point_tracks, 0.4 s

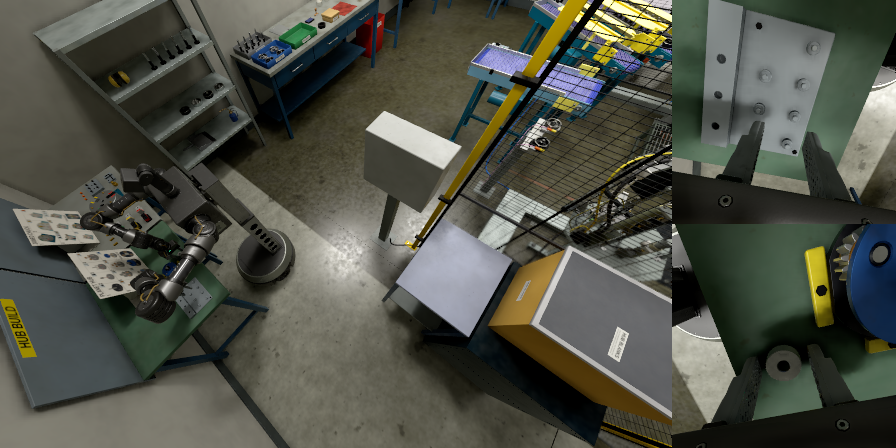R -1056 201 1527, 8 43 90, -64 71 -28, 46. L -866 387 1309, 9 43 90, 64 -71 28, 38. Base. Camera 2245, -9 -43 -90
0: (165.2, 246.9, 1.419)
1: (182.7, 249.1, 1.536)
2: (174.6, 256.5, 1.518)
10: (170.1, 286.2, 1.201)
11: (189.6, 285.9, 1.317)
12: (181.3, 293.9, 1.301)
base: (0.000, 0.000, 0.000)

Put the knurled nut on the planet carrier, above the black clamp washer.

0: (165.2, 247.0, 1.419)
1: (181.0, 250.7, 1.532)
2: (176.2, 255.0, 1.522)
